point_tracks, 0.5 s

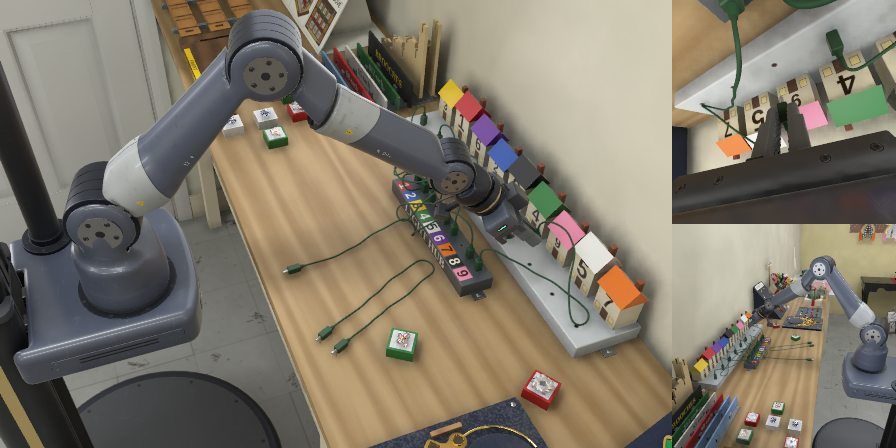R 330 18 1262, 70 48 53, -7 -69 72, 11. Base. Camera 1848, 0 -72 -70
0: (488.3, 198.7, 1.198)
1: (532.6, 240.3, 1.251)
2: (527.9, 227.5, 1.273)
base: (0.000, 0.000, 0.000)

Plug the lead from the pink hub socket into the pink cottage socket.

0: (484.4, 219.7, 1.230)
1: (526.6, 257.0, 1.288)
2: (523.7, 248.6, 1.302)
